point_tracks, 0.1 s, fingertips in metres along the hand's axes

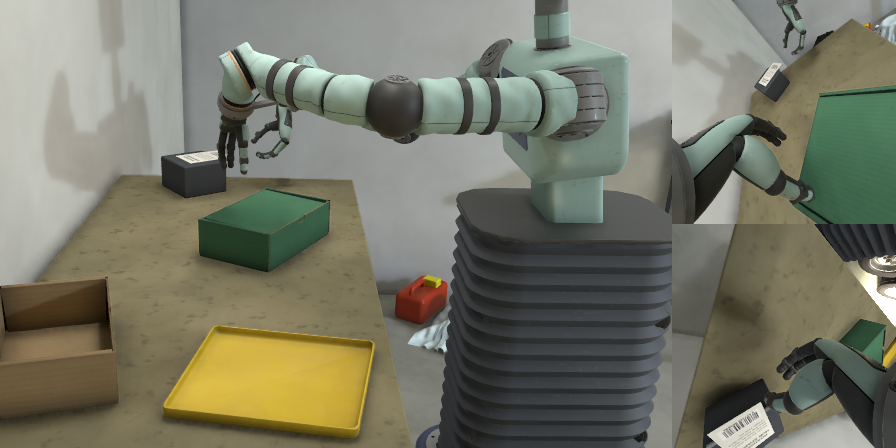R -183 -183 1790, -84 50 22, 40 84 -38, 29, tips 13 19 104, 18 60 105, 4 60 105. L -186 -109 1395, 2 97 23, 47 20 -86, 68, tips 13 1 105, 17 -79 105, 4 -79 106. Base. Camera 537, 4 -94 -34
0: (299.5, 119.2, 1.763)
1: (254.2, 137.9, 1.799)
2: (261.7, 154.4, 1.781)
3 thumb: (0.013, 0.019, 0.104)
4 index: (0.018, 0.060, 0.105)
5 middle: (0.004, 0.060, 0.105)
10: (231.3, 99.0, 1.367)
11: (243.4, 167.5, 1.357)
12: (226.6, 161.4, 1.433)
13 thumb: (0.013, 0.001, 0.105)
14 index: (0.017, -0.079, 0.105)
15 middle: (0.004, -0.079, 0.106)
base: (0.000, 0.000, 0.000)

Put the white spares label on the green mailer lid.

0: (298.9, 123.2, 1.771)
1: (251.3, 136.7, 1.801)
2: (258.3, 154.6, 1.788)
4 index: (0.017, 0.061, 0.106)
10: (231.3, 98.9, 1.367)
11: (243.4, 167.5, 1.357)
12: (226.6, 161.3, 1.433)
